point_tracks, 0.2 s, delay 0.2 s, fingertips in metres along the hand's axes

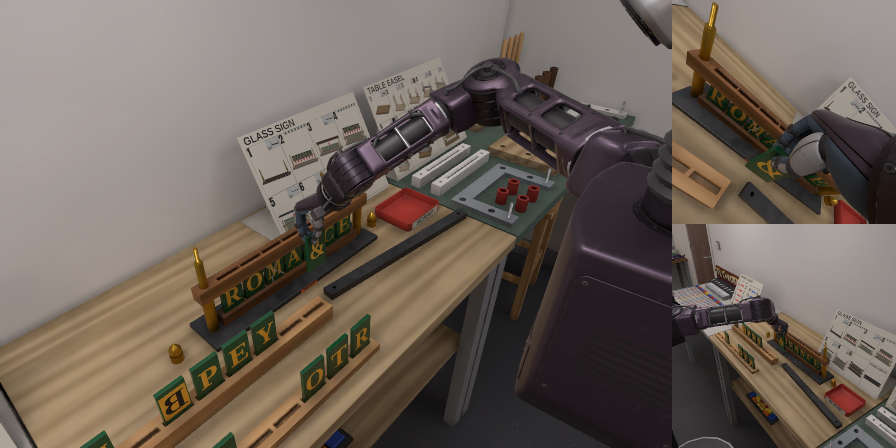R -49 27 916, 2 82 58, -73 -38 57, 4, tips 13 32 105, 20 48 105, 5 48 105, -8 35 48, -18 35 43. Base. Camera 729, -1 -82 -58
0: (307.3, 184.4, 0.847)
1: (314.6, 239.2, 0.909)
2: (306.3, 234.4, 0.923)
3 thumb: (0.013, 0.032, 0.105)
4 index: (0.020, 0.048, 0.105)
5 middle: (0.005, 0.048, 0.105)
6 ring: (-0.008, 0.035, 0.048)
7 little: (-0.018, 0.035, 0.043)
base: (0.000, 0.000, 0.000)

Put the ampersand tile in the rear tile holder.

0: (282.8, 228.6, 0.797)
1: (291.7, 282.9, 0.861)
2: (284.5, 278.1, 0.872)
3 thumb: (0.014, 0.044, 0.101)
4 index: (0.019, 0.042, 0.103)
5 middle: (0.005, 0.043, 0.103)
6 ring: (-0.009, 0.036, 0.047)
